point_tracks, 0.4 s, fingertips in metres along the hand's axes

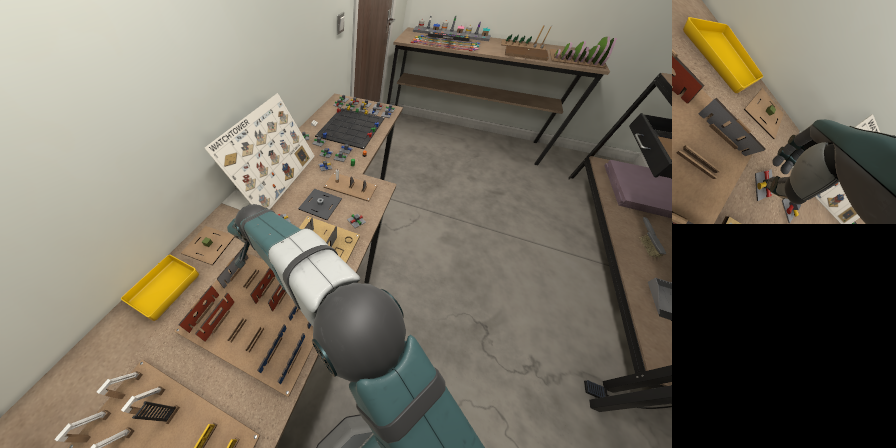R -245 52 775, 15 44 88, -84 -42 35, 14, tips 15 32 124, 23 61 126, 6 61 125. Base. Head 52 50. Camera 732, 0 -64 -77
0: (231.6, 222.4, 0.669)
1: (256.1, 243.0, 0.769)
2: (247.7, 237.9, 0.781)
3 thumb: (0.015, 0.032, 0.124)
4 index: (0.023, 0.061, 0.126)
5 middle: (0.006, 0.061, 0.125)
base: (0.000, 0.000, 0.000)
head: (0.914, 0.874)

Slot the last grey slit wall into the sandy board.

0: (232.0, 222.3, 0.669)
1: (256.4, 242.9, 0.769)
2: (248.1, 237.8, 0.781)
4 index: (0.023, 0.062, 0.126)
base: (0.026, 0.002, 0.131)
head: (0.912, 0.874)
